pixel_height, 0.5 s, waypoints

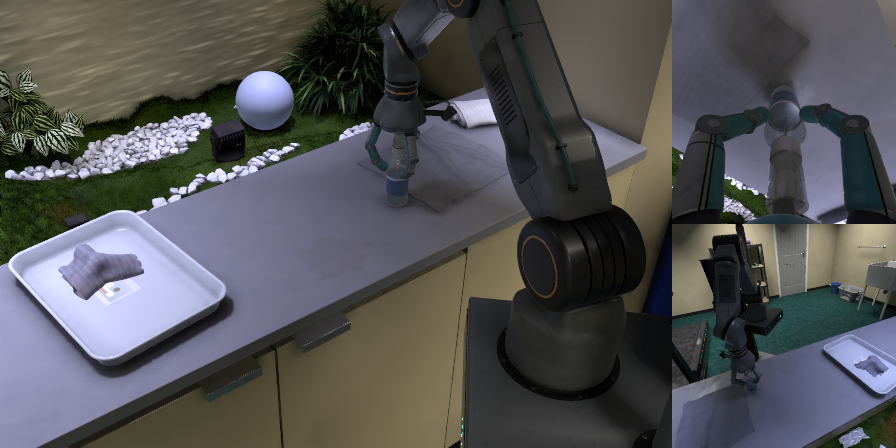R 113 780 1283, 0 100 0, -59 0 -81, 37, tips 0 -27 146, 24 14 146, -22 12 146. Camera 865, 0 58 81, 100 1 0

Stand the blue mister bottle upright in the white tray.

R396157101500500500485t500514494i482488491m517492492
